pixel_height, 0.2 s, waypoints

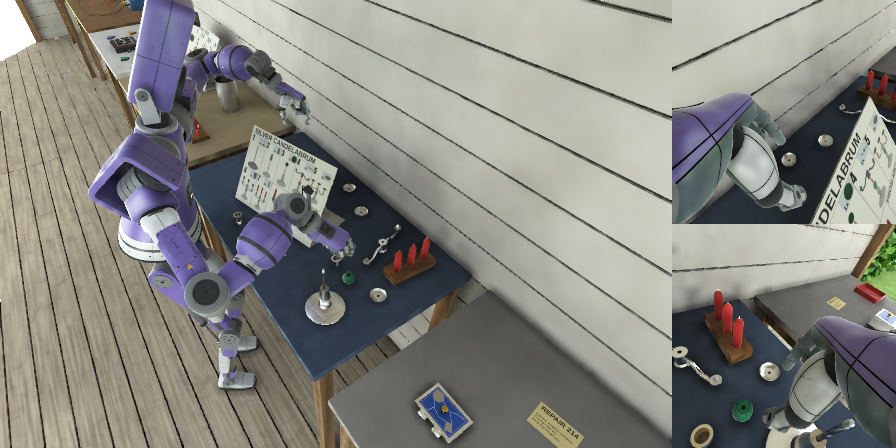R 4 846 768, 12 96 25, 90 0 -43, 35, tips 15 12 125, 15 80 125, 7 44 73, -10 40 66. L -142 702 1237, 7 94 -33, -99 1 -17, 37, tips 15 -11 124, 15 -82 125, 6 -44 74, -10 -40 66. Base. Camera 1035, -1 70 72, 100 1 0

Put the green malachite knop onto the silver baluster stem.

R340257138508510495505t500497500i500504500m500500500r500500500 L296121332t500500500i500500500m500500500r500499499 B500500500
